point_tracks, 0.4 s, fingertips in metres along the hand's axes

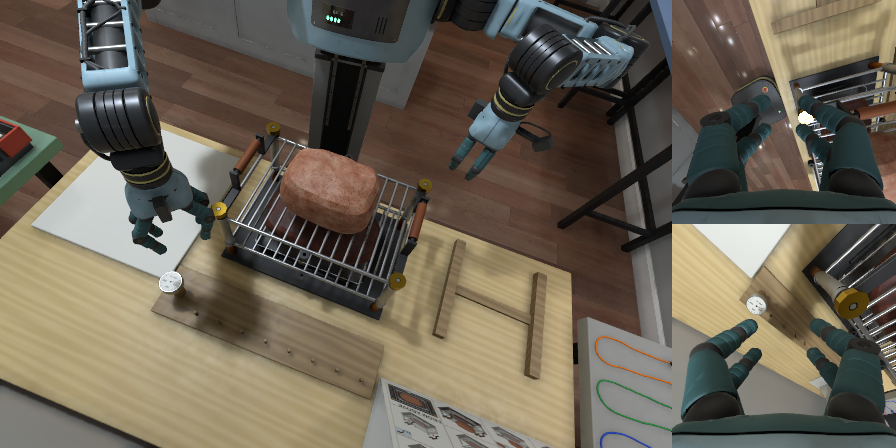R -261 14 558, -7 60 80, 90 -31 31, 53, tips 19 -35 131, 19 35 131, -19 35 131, -19 -35 131. L 257 -120 650, -13 48 87, -60 66 -46, 28, tips 18 22 131, 19 -22 131, -19 -23 132, -19 22 131. Base. Camera 744, 13 -48 -87
0: (153.2, 180.8, 0.463)
1: (156.2, 238.2, 0.547)
2: (201.9, 224.1, 0.570)
3 thumb: (0.019, -0.035, 0.131)
4 index: (0.019, 0.035, 0.131)
5 middle: (-0.019, 0.035, 0.131)
6 ring: (-0.019, -0.035, 0.131)
10: (501.4, 114.7, 0.546)
11: (461.4, 168.7, 0.639)
12: (471.6, 154.6, 0.661)
13 thumb: (0.018, 0.022, 0.131)
14 index: (0.019, -0.022, 0.131)
15 middle: (-0.019, -0.023, 0.132)
16 ring: (-0.019, 0.022, 0.131)
base: (0.000, 0.000, 0.000)

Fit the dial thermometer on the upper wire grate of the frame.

0: (140.3, 208.8, 0.529)
1: (139.3, 261.2, 0.602)
2: (183.0, 256.5, 0.617)
6 ring: (-0.019, -0.034, 0.131)
10: (501.2, 114.7, 0.546)
11: (461.3, 168.7, 0.639)
12: (471.5, 154.6, 0.661)
13 thumb: (0.018, 0.023, 0.131)
16 ring: (-0.019, 0.023, 0.131)
